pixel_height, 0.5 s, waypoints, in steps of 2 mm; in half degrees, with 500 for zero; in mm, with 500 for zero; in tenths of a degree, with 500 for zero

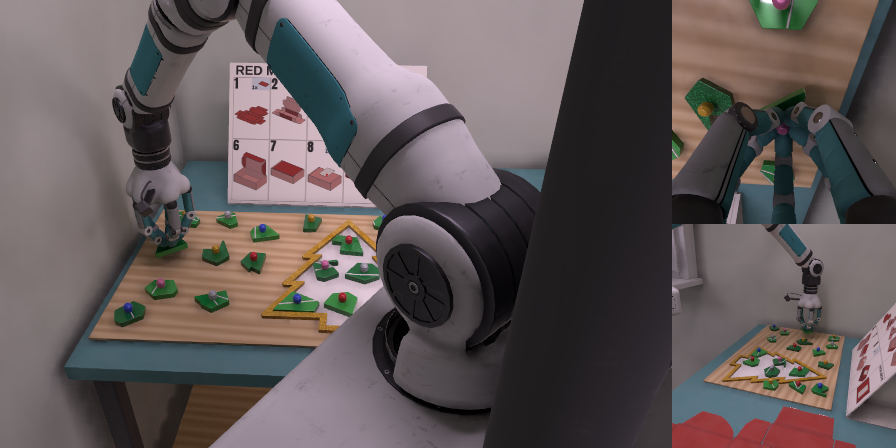R -306 576 843, 0 100 0, -64 0 77, 10, tips 0 -12 147, 11 -4 147, 7 10 147, -8 11 146, -13 -4 146. Base. Camera 1412, 0 55 84, 100 0 0

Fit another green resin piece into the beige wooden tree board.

R205229434500467500490t500505498i494502496m496494496r503496497l506502497 B500500500
